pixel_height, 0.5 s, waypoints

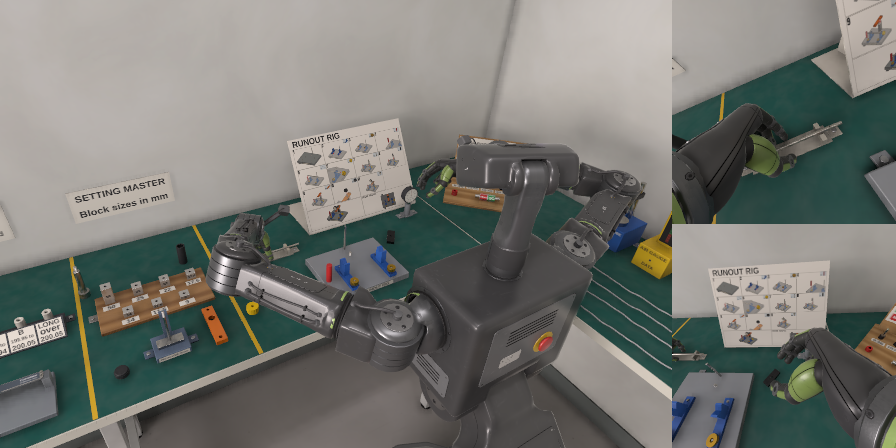R 275 679 1170, -62 77 -16, -25 0 97, 36, tips 15 21 124, 24 72 125, 7 73 125, -10 40 66, -21 39 59. L -182 855 1088, 30 94 16, 49 0 -87, 14, tips 15 -26 125, 15 -67 125, 6 -44 74, -10 -40 67, -21 -39 60. Base. Camera 882, 1 57 82, 100 -2 0

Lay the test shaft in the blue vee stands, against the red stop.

R425188202500500500499t500500500i500500500m500500500r500500500l500500500 L266251025500499500490t500493500i500505500m500500499r500500499l500500499 B500500500
